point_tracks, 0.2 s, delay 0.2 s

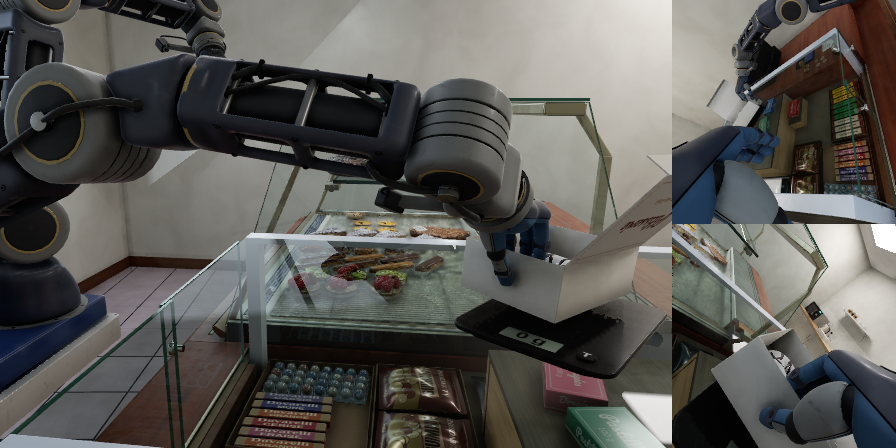R 188 52 524, 20 87 45, 63 -46 62, 0, tips 14 33 104, 19 45 105, 4 43 105, -10 41 103. L -237 -229 956, 0 97 22, -55 -19 82, 81, tips 12 18 99, 18 -97 100, 3 -97 101, -11 -98 98. Camera 492, 0 -97 -23
0: (503.7, 169.0, 0.471)
1: (505.0, 276.3, 0.518)
2: (512.6, 266.6, 0.530)
3: (0.014, 0.033, 0.104)
4: (0.019, 0.045, 0.105)
5: (0.004, 0.043, 0.105)
6: (-0.010, 0.041, 0.103)
10: (211.4, 42.5, 0.929)
11: (206.3, 107.1, 0.997)
12: (223.8, 106.8, 0.915)
13: (0.012, 0.018, 0.099)
14: (0.018, -0.097, 0.100)
15: (0.003, -0.097, 0.101)
16: (-0.011, -0.098, 0.098)

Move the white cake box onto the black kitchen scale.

0: (514.6, 170.7, 0.464)
1: (515.7, 279.2, 0.511)
2: (523.7, 269.3, 0.523)
3: (0.013, 0.048, 0.098)
4: (0.017, 0.035, 0.101)
5: (0.004, 0.037, 0.102)
6: (-0.010, 0.039, 0.102)
10: (211.4, 42.6, 0.929)
11: (206.3, 107.1, 0.997)
12: (223.8, 106.8, 0.915)
16: (-0.010, -0.098, 0.097)
